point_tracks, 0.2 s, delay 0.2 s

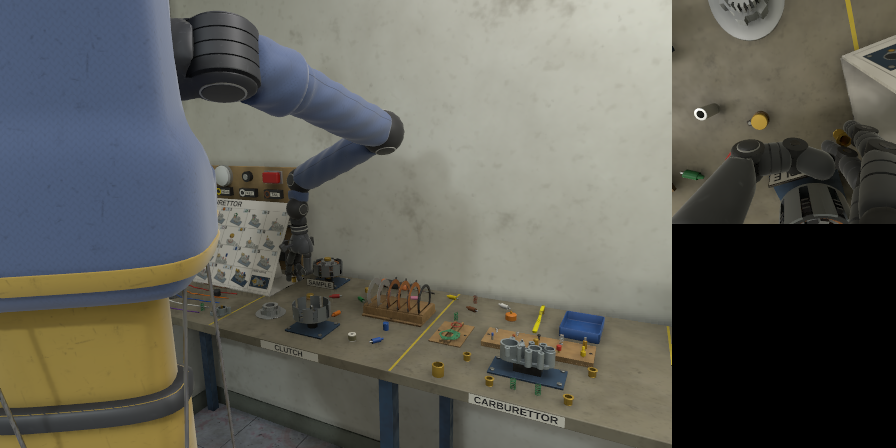R -111 202 1728, 8 97 23, -57 -15 81, 22, tips 0 31 124, 15 88 178, -15 63 179. Base. Camera 632, -4 -97 -22
0: (300.4, 247.6, 1.700)
1: (306.7, 281.5, 1.711)
2: (300.6, 278.7, 1.745)
3: (0.000, 0.031, 0.124)
4: (0.015, 0.088, 0.178)
5: (-0.015, 0.063, 0.179)
base: (0.000, 0.000, 0.000)

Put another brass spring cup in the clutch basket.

0: (302.4, 236.0, 1.635)
1: (308.9, 271.3, 1.645)
2: (302.6, 268.6, 1.679)
4: (0.015, 0.074, 0.183)
5: (-0.015, 0.077, 0.176)
